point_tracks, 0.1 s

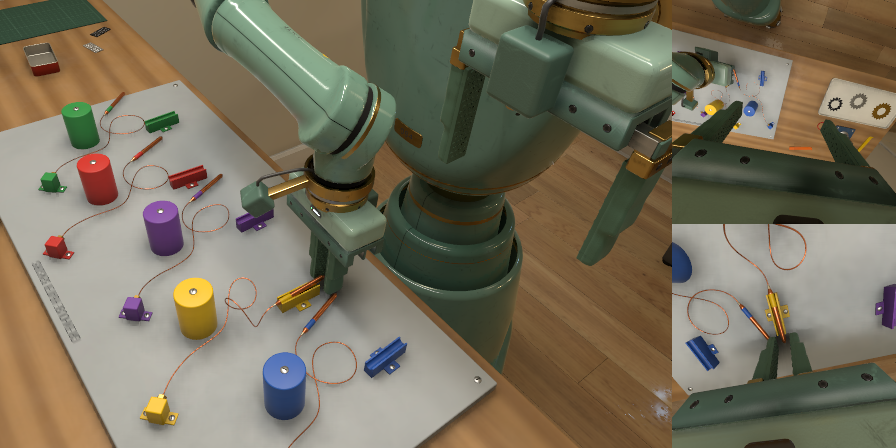R -11 58 667, -10 74 67, -58 -59 56, 18. L 121 -23 384, -6 73 69, 61 57 -55, 110. Camera 521, 6 -73 -69
0: (335.7, 192.6, 0.587)
1: (335.0, 284.2, 0.656)
2: (316.3, 263.3, 0.678)
10: (582.6, 10.0, 0.302)
11: (604.2, 246.4, 0.348)
12: (448.8, 139.3, 0.420)

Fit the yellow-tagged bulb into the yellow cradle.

0: (330.8, 191.7, 0.583)
1: (334.2, 282.5, 0.655)
2: (315.0, 261.9, 0.676)
10: (582.3, 9.7, 0.302)
11: (604.0, 246.2, 0.348)
12: (448.6, 139.1, 0.420)
